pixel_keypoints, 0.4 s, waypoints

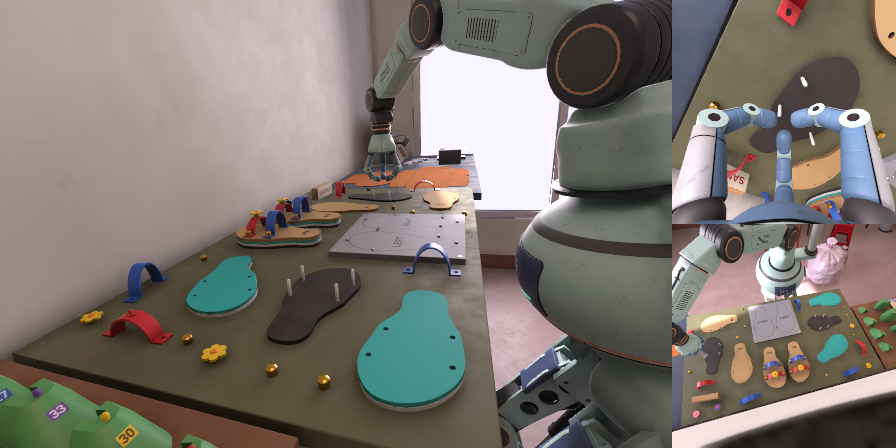R 156 -143 1120, 8 95 29, -16 30 -94, 18, tips 0 -17 132, 15 9 133, -15 9 133. Base. Camera 254, -8 -95 -29

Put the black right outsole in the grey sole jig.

R544383503546436507546440499t500500500i500500499m499499499 B500500500
